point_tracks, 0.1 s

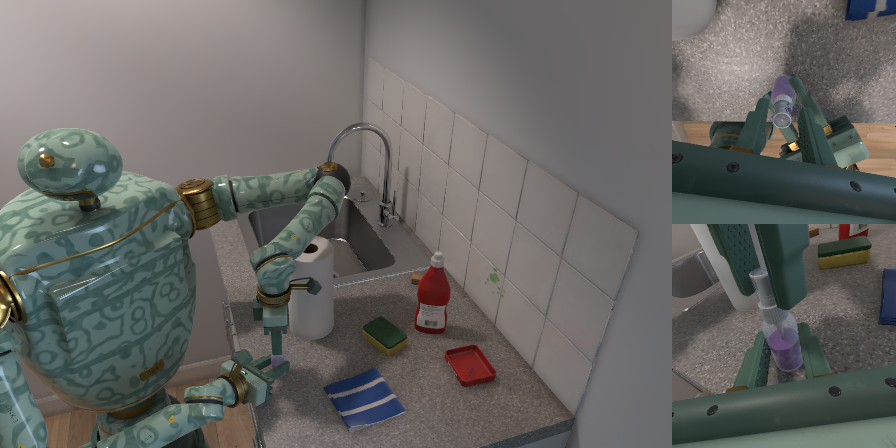R -129 309 1191, 59 -18 79, 79 31 -53, 29. L -128 257 1160, -2 86 51, 10 51 -85, 32. Base. Camera 909, 0 -86 -51
0: (237.2, 384.2, 1.096)
1: (268.8, 357.1, 1.204)
2: (285.1, 367.0, 1.178)
10: (273.7, 298.1, 1.098)
11: (276.2, 350.2, 1.137)
12: (275.9, 333.4, 1.182)
base: (0.000, 0.000, 0.000)

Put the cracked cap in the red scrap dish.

0: (237.2, 384.3, 1.096)
1: (273.6, 360.1, 1.196)
2: (280.2, 364.1, 1.186)
10: (273.8, 298.1, 1.098)
11: (276.2, 350.2, 1.138)
12: (276.0, 333.5, 1.182)
